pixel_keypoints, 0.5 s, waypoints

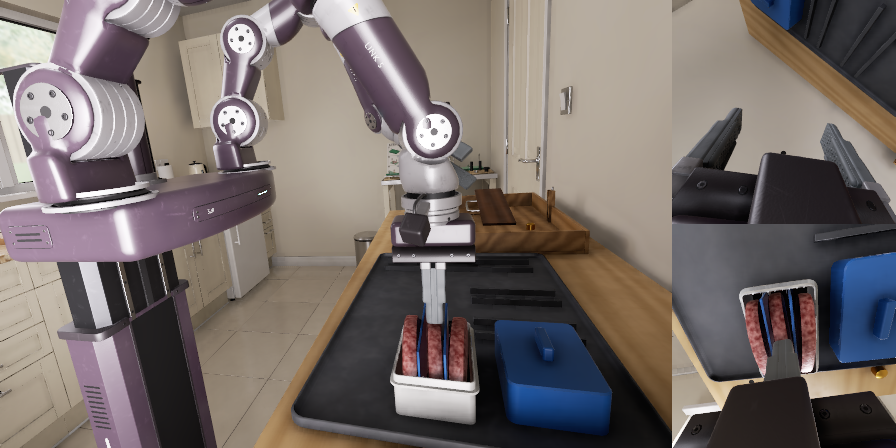R 127 111 464, 9 97 22, 96 -3 -26, 0. L 235 -104 659, 60 59 -54, 39 38 84, 94. Base. Camera 330, -10 -97 -22

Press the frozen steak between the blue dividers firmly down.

R594500487588636490604637487 L579369500 B500500500
